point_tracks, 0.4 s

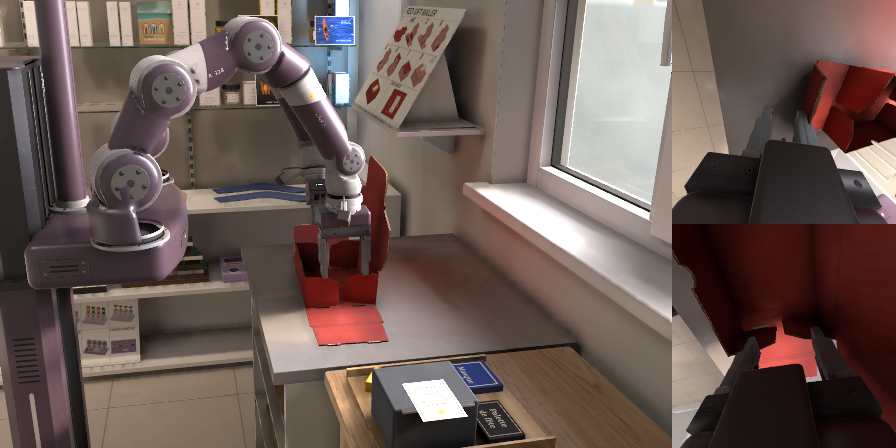R 17 88 1386, 1 95 31, 99 -6 15, 70. L -39 20 1698, 6 99 -11, 13 -11 -98, 30. Base. Camera 598, 1 -95 -31
0: (343.2, 209.5, 1.349)
1: (321.1, 269.4, 1.380)
2: (365.9, 266.2, 1.393)
10: (315.8, 182.0, 1.710)
11: (320.1, 230.0, 1.673)
12: (317.8, 232.2, 1.722)
base: (0.000, 0.000, 0.000)

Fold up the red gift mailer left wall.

0: (343.0, 213.4, 1.350)
1: (320.3, 272.9, 1.381)
2: (365.3, 270.0, 1.395)
10: (315.8, 180.6, 1.677)
11: (323.0, 226.3, 1.616)
12: (320.5, 232.9, 1.689)
